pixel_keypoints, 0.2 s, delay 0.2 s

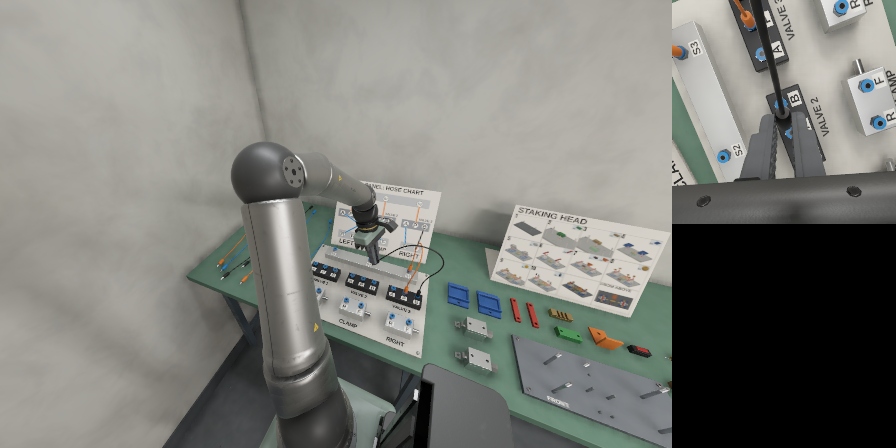R 129 115 745, 24 86 46, -61 50 -61, 11. Base. Head -67 39. Camera 729, 0 -78 -63

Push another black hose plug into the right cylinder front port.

R540544443560588403557594410
